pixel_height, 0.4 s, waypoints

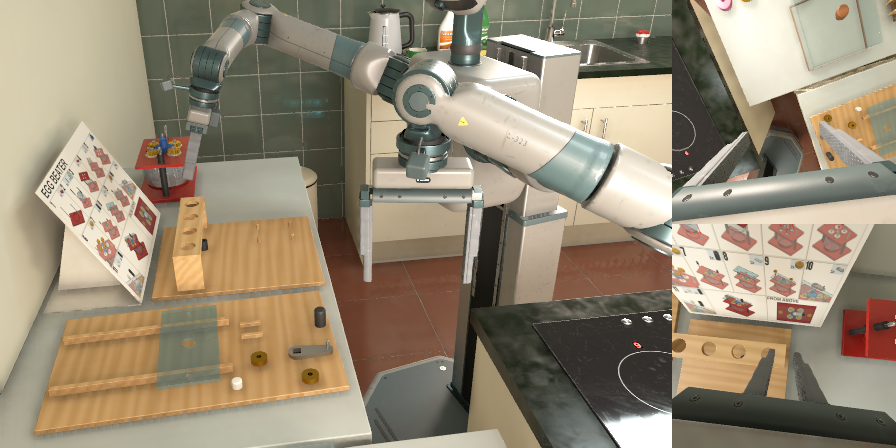R -355 580 1418, -28 96 -6, -11 2 99, 34. L 109 480 786, 0 100 0, -100 0 5, 128. Base. Camera 743, -1 46 89, 100 1 0

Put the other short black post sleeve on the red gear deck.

R209206113500487516500 L416271263 B500500500
